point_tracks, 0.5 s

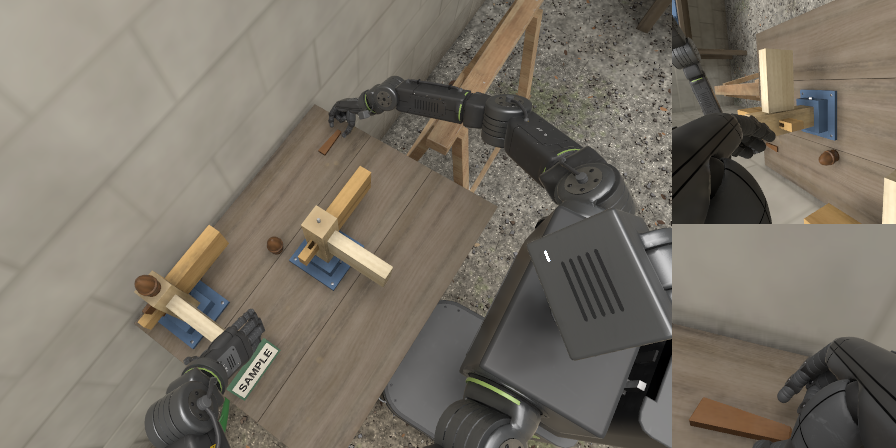R 6 -265 1289, -29 65 70, -71 -64 29, 22, tips 13 16 104, 13 62 105, 6 37 63, -8 34 56, -18 33 50. L -192 201 789, -46 -10 88, -84 38 -39, 81, tips 12 22 97, 17 -101 97, 3 -101 98, -11 -102 95, -24 -98 78. Base. Camera 1147, -6 -36 -93
0: (351.1, 91.0, 1.205)
1: (342.7, 132.0, 1.283)
2: (332.0, 123.4, 1.295)
3: (0.013, 0.016, 0.104)
4: (0.013, 0.062, 0.105)
5: (0.006, 0.037, 0.063)
6: (-0.008, 0.034, 0.056)
7: (-0.018, 0.033, 0.050)
10: (241.9, 368.2, 0.684)
11: (193.6, 356.1, 0.770)
12: (248.8, 327.5, 0.809)
13: (0.012, 0.022, 0.097)
14: (0.017, -0.101, 0.097)
15: (0.003, -0.101, 0.098)
16: (-0.011, -0.102, 0.095)
17: (-0.024, -0.098, 0.078)
base: (0.000, 0.000, 0.000)

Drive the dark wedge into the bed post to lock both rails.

0: (344.2, 103.6, 1.232)
1: (336.6, 143.2, 1.310)
2: (326.1, 134.7, 1.322)
3: (0.013, 0.015, 0.104)
4: (0.013, 0.063, 0.105)
6: (-0.008, 0.035, 0.055)
7: (-0.018, 0.033, 0.049)
10: (241.6, 368.3, 0.684)
11: (193.4, 356.1, 0.770)
12: (248.6, 327.5, 0.809)
13: (0.012, 0.021, 0.097)
17: (-0.023, -0.099, 0.077)
